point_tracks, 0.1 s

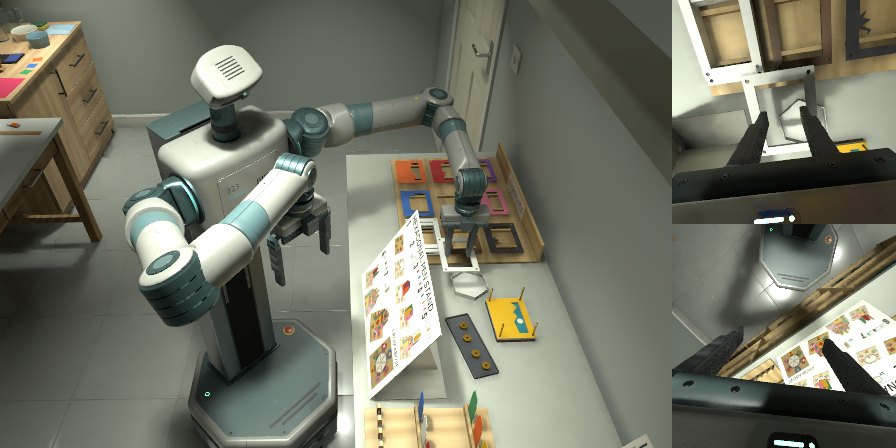R -76 91 1237, 2 75 67, 70 -48 52, 128. L 362 82 1594, 2 74 67, 100 -1 -1, 51. Base. Camera 1227, -3 -75 -67
0: (298.7, 223.9, 1.157)
1: (277.8, 279.9, 1.199)
2: (325.1, 246.3, 1.276)
10: (462.6, 220.6, 1.514)
11: (468.9, 250.6, 1.594)
12: (444.9, 250.9, 1.594)
base: (0.000, 0.000, 0.000)

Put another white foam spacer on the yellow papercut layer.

0: (298.7, 223.9, 1.157)
1: (277.8, 280.0, 1.199)
2: (325.2, 246.3, 1.276)
10: (478.8, 233.8, 1.468)
11: (485.2, 264.1, 1.547)
12: (459.6, 264.6, 1.548)
